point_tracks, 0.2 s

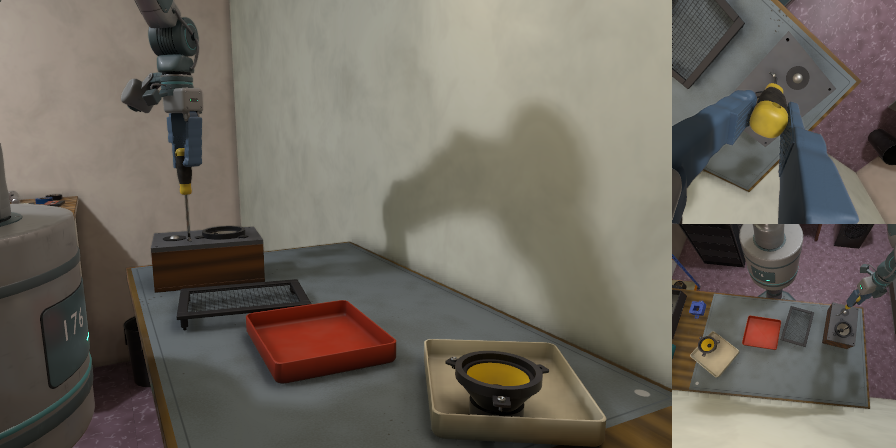R -320 -129 1105, 1 98 19, -71 -12 69, 30. Base. Camera 1140, -2 -98 -19
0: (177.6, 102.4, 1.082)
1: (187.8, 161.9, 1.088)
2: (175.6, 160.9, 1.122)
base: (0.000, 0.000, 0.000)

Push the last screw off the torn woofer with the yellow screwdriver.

0: (175.0, 102.2, 1.081)
1: (181.5, 161.4, 1.096)
2: (176.7, 161.0, 1.110)
